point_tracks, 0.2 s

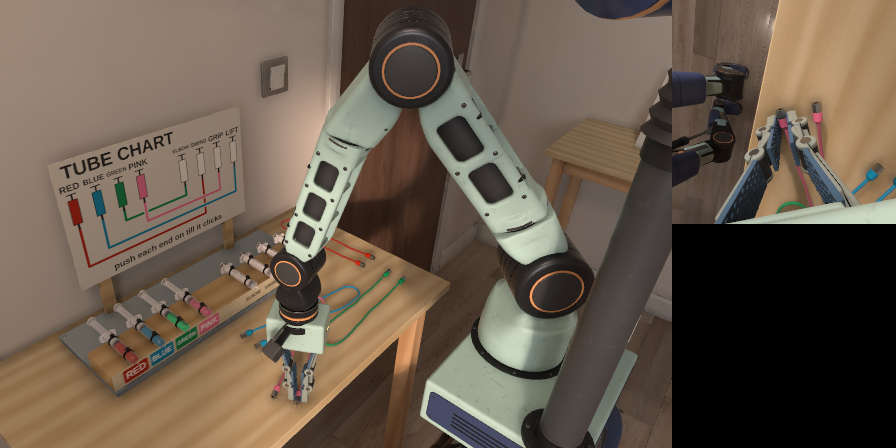R -66 295 950, -3 85 53, -98 -12 13, 10. Base. Camera 781, 4 -84 -53
0: (297.8, 338.4, 0.886)
1: (306.3, 388.9, 0.948)
2: (289.8, 386.1, 0.952)
base: (0.000, 0.000, 0.000)

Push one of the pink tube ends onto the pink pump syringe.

0: (297.6, 326.2, 0.873)
1: (303.1, 378.0, 0.934)
2: (292.3, 375.6, 0.938)
